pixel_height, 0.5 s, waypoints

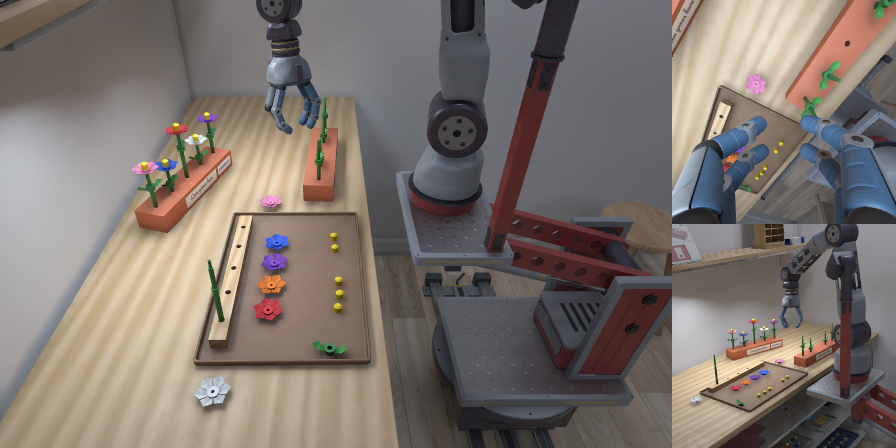R -88 447 969, 9 99 -14, 85 -1 53, 36, tips 18 -26 147, 18 26 147, -18 26 147, -18 -26 147. Base. Camera 658, 1 60 80, 100 -1 0

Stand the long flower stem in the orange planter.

R266162217499444500501t500501500i500500500m500500500r500500500 B500500500
